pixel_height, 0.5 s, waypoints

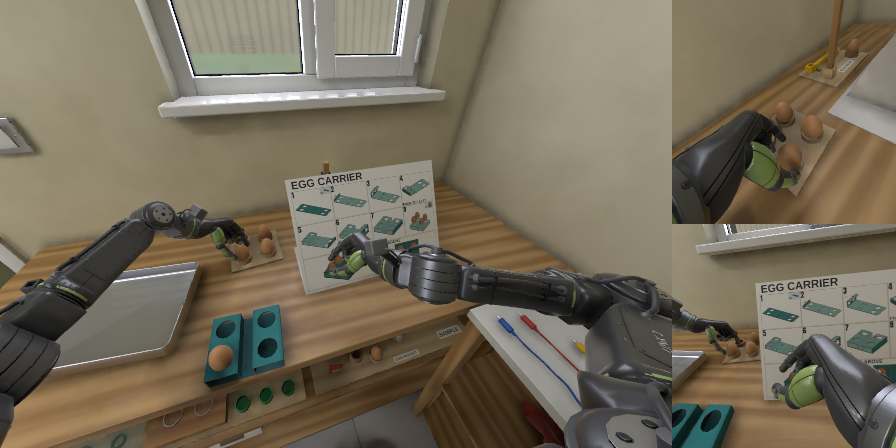R -6 375 345, -71 69 12, -2 -19 98, 9, tips 15 29 124, 15 64 125, 6 43 74, -10 41 66, -21 39 60. L -283 463 487, 42 91 -7, -19 1 -98, 31, tips 15 -15 125, 15 -78 125, 6 -44 74, -10 -40 66, -22 -39 59. Base. Camera 518, 0 61 79, 100 0 0

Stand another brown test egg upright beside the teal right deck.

R332263143500500500501t498498500i500500499m500500499r500500499l500500500 L239249049499500499478t500492500i500507500m500500499r500499499l500500500 B500500500
